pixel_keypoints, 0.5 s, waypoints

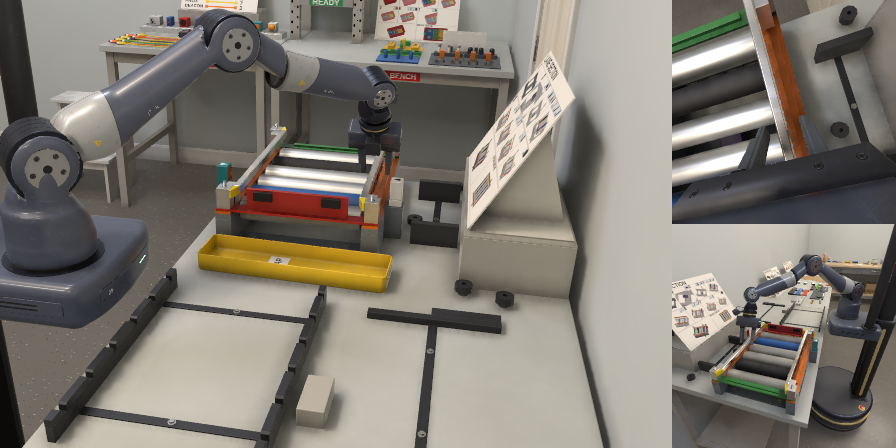R 89 -127 1600, 5 65 75, 98 10 -15, 44. Base. Camera 666, 3 -91 -42

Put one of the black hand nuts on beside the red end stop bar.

R540337490526397491554401490 B500500500
